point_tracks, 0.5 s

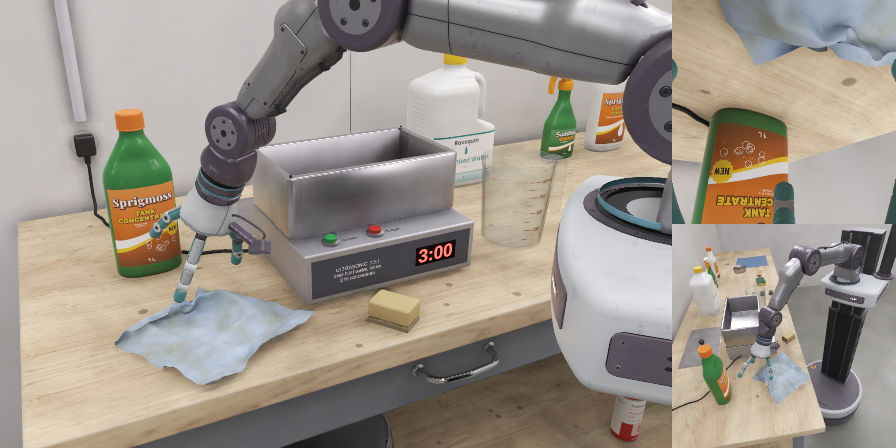R -202 51 878, -39 73 56, -81 2 -58, 119, tips 0 -68 123, 60 34 123, -60 34 123. Camera 461, -1 -92 -40
0: (214.7, 194.6, 0.810)
1: (235.9, 257.0, 0.918)
2: (141.2, 262.0, 0.837)
3: (0.000, -0.068, 0.123)
4: (0.060, 0.034, 0.123)
5: (-0.060, 0.034, 0.123)

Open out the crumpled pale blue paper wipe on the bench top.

0: (199.9, 200.5, 0.771)
1: (227.3, 271.6, 0.862)
2: (148.3, 286.5, 0.798)
3: (0.000, -0.052, 0.123)
4: (0.043, 0.025, 0.123)
5: (-0.044, 0.025, 0.123)
